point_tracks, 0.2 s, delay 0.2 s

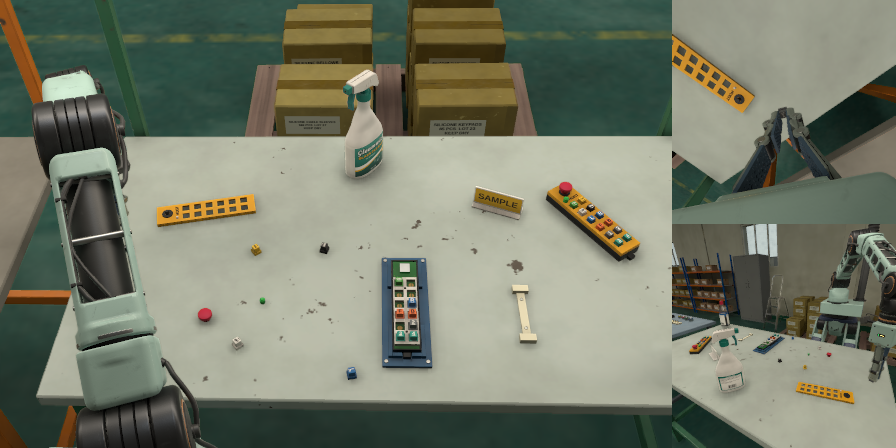R -409 -24 1409, 3 67 74, -44 67 -59, 11. Base. Camera 1085, -3 -68 -73
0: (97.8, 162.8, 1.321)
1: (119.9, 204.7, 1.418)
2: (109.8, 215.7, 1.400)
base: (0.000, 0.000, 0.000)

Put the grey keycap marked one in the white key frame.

0: (136.2, 166.5, 1.279)
1: (157.0, 210.7, 1.375)
2: (145.7, 220.0, 1.360)
